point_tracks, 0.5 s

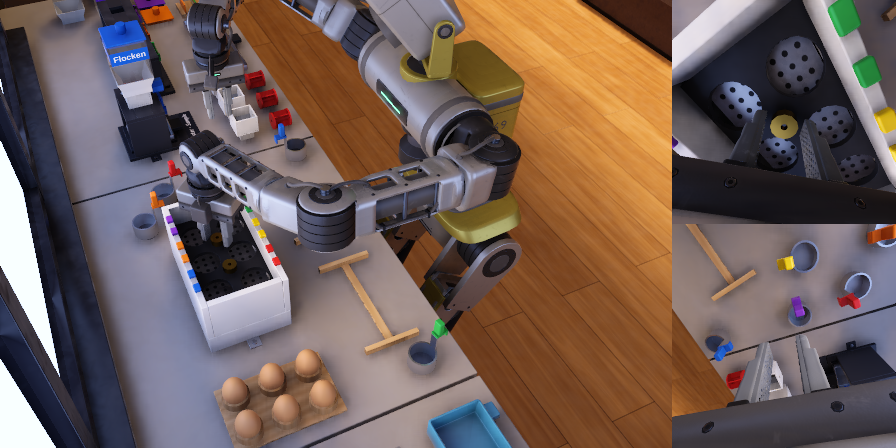R -241 -236 1421, -2 66 75, -94 24 -23, 26. L -229 23 1320, 0 70 71, 93 26 -26, 36. Base. Camera 1070, 0 -70 -71
0: (211.7, 60.7, 1.331)
1: (229.2, 107.0, 1.426)
2: (207.6, 111.4, 1.416)
10: (207.8, 189.2, 1.234)
11: (228.9, 239.2, 1.312)
12: (203.0, 231.3, 1.327)
base: (0.000, 0.000, 0.000)

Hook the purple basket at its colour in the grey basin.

0: (211.8, 60.8, 1.331)
1: (229.3, 107.1, 1.426)
2: (207.6, 111.5, 1.416)
10: (202.0, 156.6, 1.180)
11: (224.3, 210.8, 1.258)
12: (197.4, 202.8, 1.273)
